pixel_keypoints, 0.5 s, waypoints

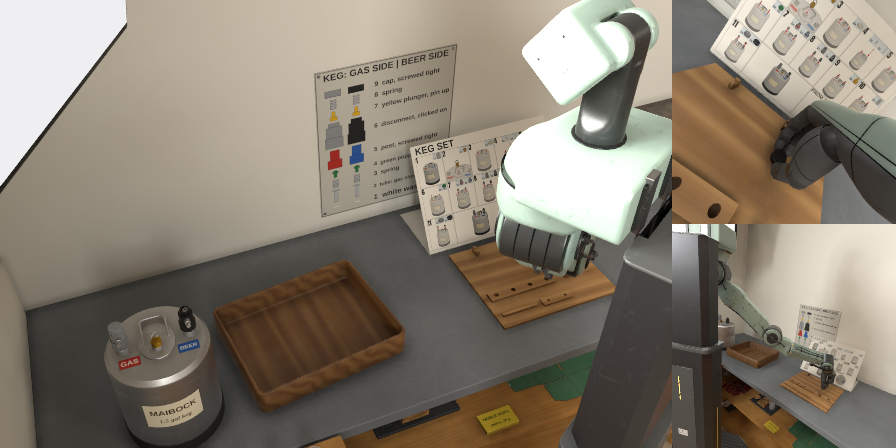R 555 68 1971, 3 77 64, -43 -57 70, 21, tips 19 33 148, 31 74 150, 8 73 149, -13 49 74. Base. Camera 2115, -3 -77 -64

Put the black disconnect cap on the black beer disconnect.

R709478496705534498699526493t501504499i499497499m500499500r500501497 B500500500
